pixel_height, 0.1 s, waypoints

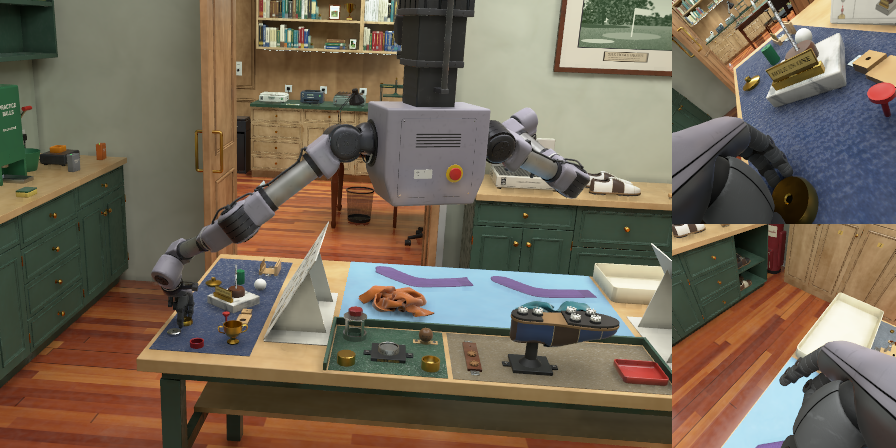R 687 481 2452, -33 88 34, 94 30 15, 63, tips 15 -7 124, 25 99 126, 5 44 74, -11 40 66, -27 38 59. L -445 892 1987, 0 100 0, -9 0 -100, 51, tips 15 -11 125, 23 -77 125, 5 -77 125, -11 -40 66, -27 -38 59. Base. Camera 906, 1 27 96, 100 -3 0

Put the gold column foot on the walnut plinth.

R520171424500500500499t500500500i500501500m500500500r500500500l500500500 L184319013500500500478t500494500i500507500m500509500r500500499l500500500 B500500500
